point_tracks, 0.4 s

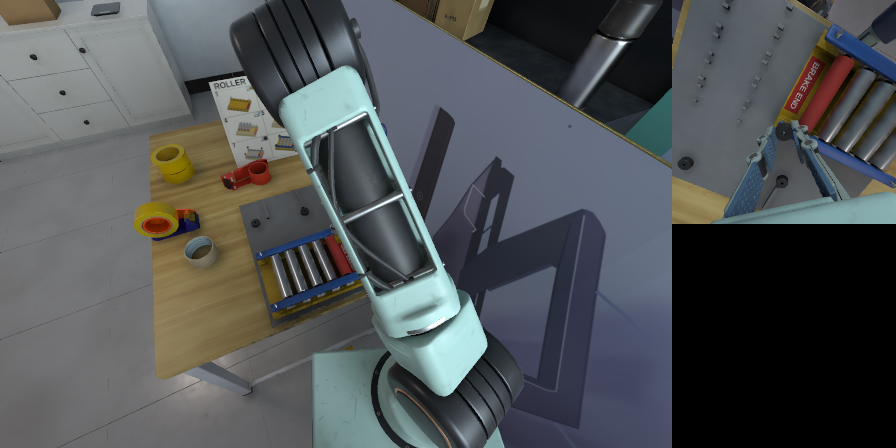R 8 -1 815, -1 59 80, -41 73 -54, 26. Camera 734, 0 -60 -80
0: (338.2, 195.1, 0.718)
1: (340.7, 217.0, 0.827)
2: (334.3, 228.5, 0.802)

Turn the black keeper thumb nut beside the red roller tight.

0: (338.4, 195.2, 0.718)
1: (343.8, 216.5, 0.828)
2: (331.5, 229.2, 0.801)
